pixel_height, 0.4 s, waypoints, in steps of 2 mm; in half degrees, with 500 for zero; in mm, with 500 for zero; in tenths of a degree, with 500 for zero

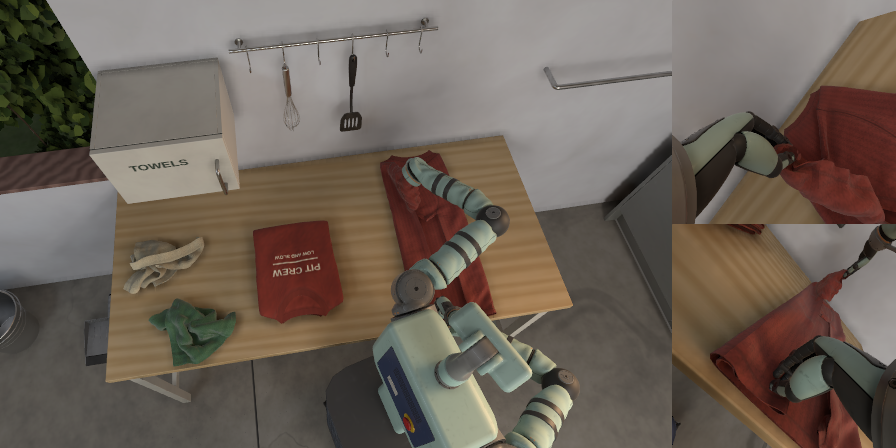R 347 1519 462, 0 100 0, -16 0 99, 2, tips 13 32 104, 17 47 105, 3 47 105. L 269 1391 917, 0 100 0, -2 0 -100, 0, tips 12 -38 101, 17 -49 105, 3 -47 103. Base. Camera 2335, 0 89 46, 100 0 0

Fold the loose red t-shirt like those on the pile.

R438311408500500500501t500500500i500501500m500500500 L420177462500500500500t505475485i499523488m501508496 B500500500
